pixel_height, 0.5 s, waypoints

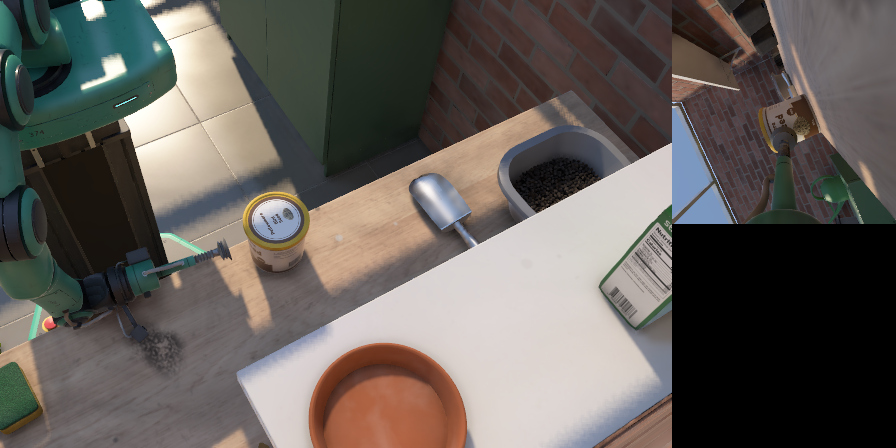R -122 1044 597, 92 -5 38, -8 94 32, 40. Camera 1112, 5 85 53, 100 -6 0

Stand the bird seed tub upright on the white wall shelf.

R231245068500500500500
